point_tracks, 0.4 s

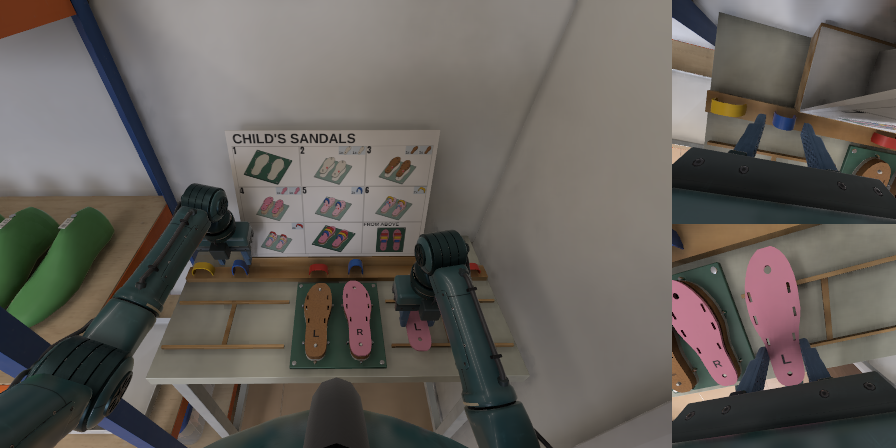R 161 190 623, 1 71 71, 100 -1 0, 43. L -234 81 728, -1 57 82, 100 0 1, 50. Base. Head 0 43. Camera 625, 0 -73 -68
0: (428.0, 283.9, 0.538)
1: (400.1, 318.6, 0.623)
2: (431.7, 318.2, 0.623)
10: (219.0, 229.2, 0.630)
11: (249.4, 257.9, 0.729)
12: (219.3, 258.0, 0.728)
base: (0.000, 0.000, 0.000)
head: (0.001, 0.751)

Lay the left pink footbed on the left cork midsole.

0: (367.5, 283.6, 0.538)
1: (348.9, 318.1, 0.623)
2: (377.5, 318.1, 0.623)
head: (0.000, 0.751)
